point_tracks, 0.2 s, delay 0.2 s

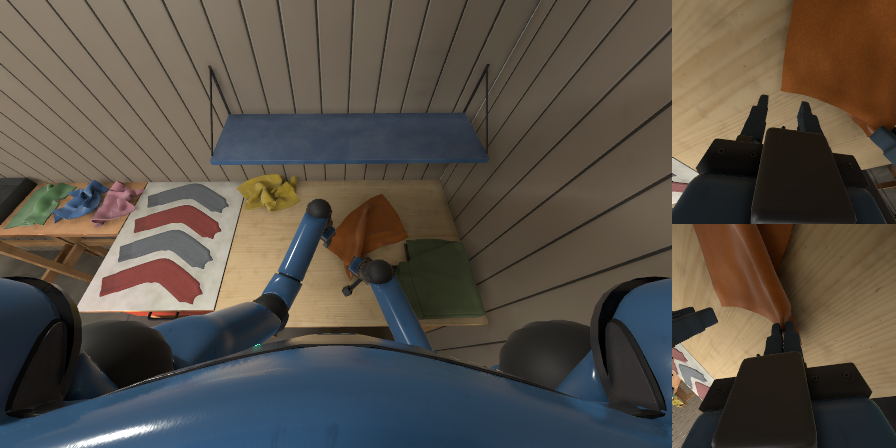R 65 170 832, -24 15 96, 77 63 9, 7. L -53 64 886, -1 47 88, 77 56 -29, 44. Base. Head 0 58. Camera 848, 0 -53 -85
0: (364.4, 270.3, 0.717)
1: (349.8, 266.5, 0.831)
2: (355.3, 270.8, 0.833)
10: (320.0, 225.2, 0.780)
11: (327.8, 243.9, 0.877)
12: (315.6, 234.5, 0.896)
base: (0.000, 0.000, 0.000)
head: (0.000, 1.012)

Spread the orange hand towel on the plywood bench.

0: (365.5, 271.3, 0.718)
1: (349.9, 266.5, 0.831)
2: (355.4, 271.0, 0.834)
10: (329.2, 227.8, 0.817)
11: (335.8, 247.0, 0.908)
12: (323.8, 238.3, 0.929)
